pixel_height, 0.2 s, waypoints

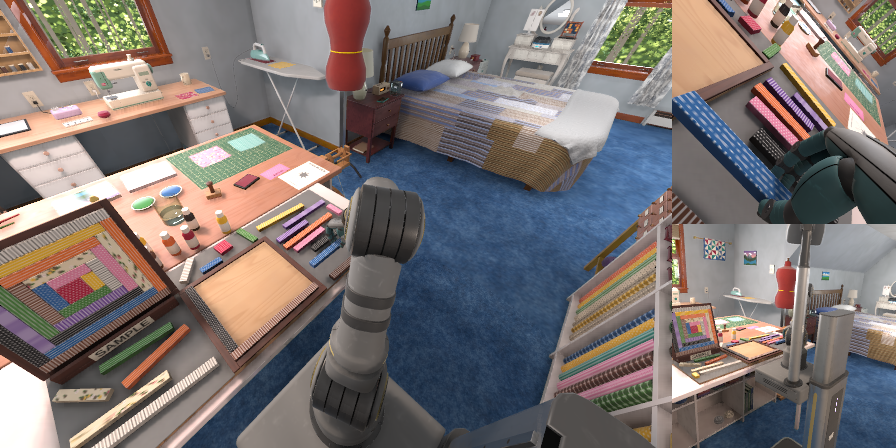R 6 597 534, 6 100 -6, -73 8 68, 18, tips 13 23 104, 20 54 105, 5 54 105. Base. Camera 670, 0 70 72, 100 0 0

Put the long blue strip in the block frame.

R321249077494500494485t501510497i499495499m500495498 B500500500
